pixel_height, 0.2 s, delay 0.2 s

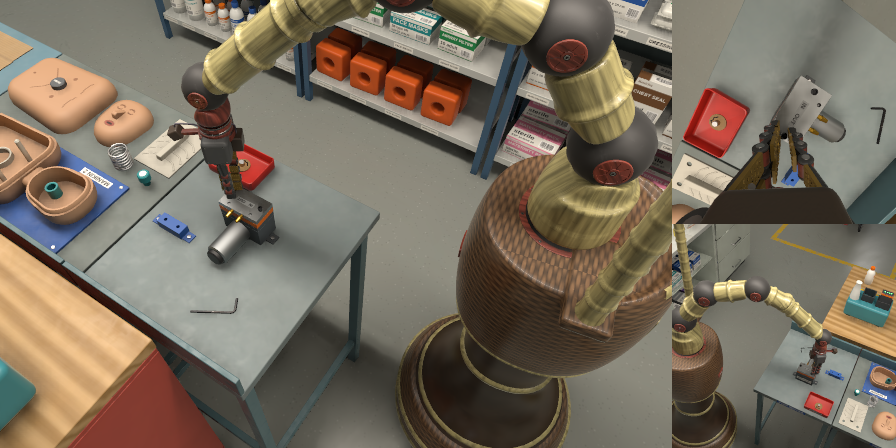R -233 902 748, 0 100 0, 2 0 -100, 12. Base. Camera 1017, 0 81 58, 100 1 0

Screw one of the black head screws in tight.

R230186115500486500504 B500500500
